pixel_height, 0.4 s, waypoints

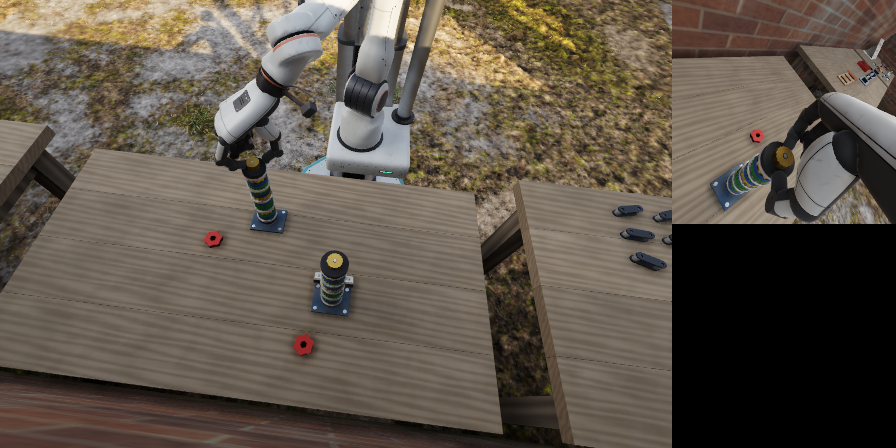R -173 595 493, 1 100 0, -93 1 -36, 22, tips 23 34 157, 26 91 155, 9 64 89, -14 61 79, -32 59 72. Base. Camera 853, 3 87 49, 100 -4 0

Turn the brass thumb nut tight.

R252162265499500502504t500497500i500502500m500499501r500500500l500500500 B500500500
